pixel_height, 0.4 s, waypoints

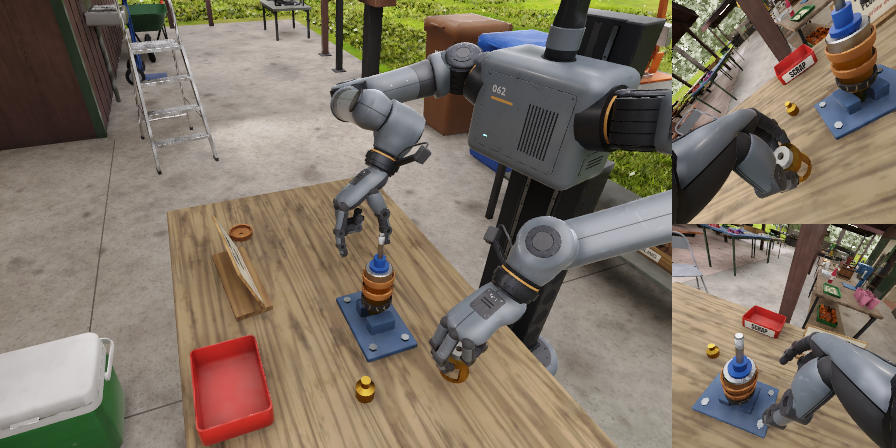R 52 476 613, 15 94 -30, -95 6 -30, 46, tips 17 4 124, 27 88 125, 6 44 75, -13 40 67. L 200 554 427, 1 100 1, 88 -1 47, 38, tips 16 -20 123, 26 -75 125, 6 -74 124, -14 -42 56. Base. Camera 625, 0 58 82, 100 -1 0

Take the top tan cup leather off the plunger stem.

R363244145499500500501t500499500i501500500m500500500r500500500 L457352067500500500485t502479495i499510498m500511497r500500500 B500500500
